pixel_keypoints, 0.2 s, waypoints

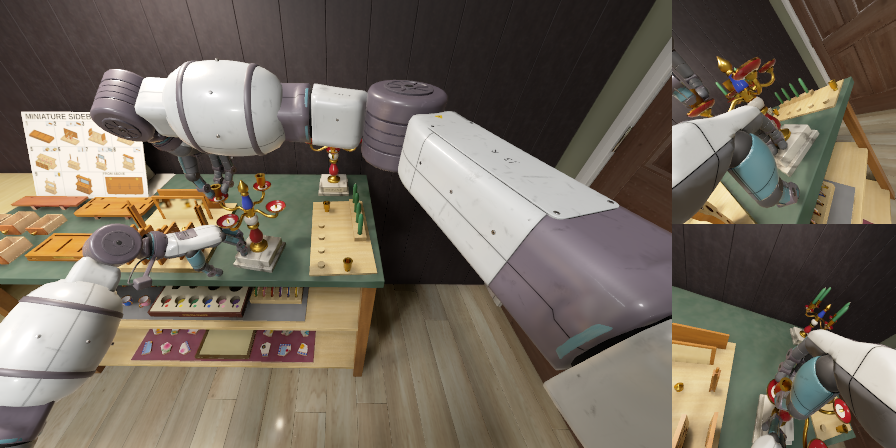R -308 -90 639, -2 78 63, 46 -55 69, 13, tips 21 41 153, 34 75 154, 9 74 154. L -295 101 695, 25 56 79, -68 68 -26, 61, tips 22 -17 153, 30 -99 155, 6 -99 154. Base. Head -24 40. Camera 561, 0 -77 -63

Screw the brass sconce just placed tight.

R363377506375448514383444495t503522492i498489497m500491496 L368525521384573515406546515t500501500i500500500m500508501 B500500500
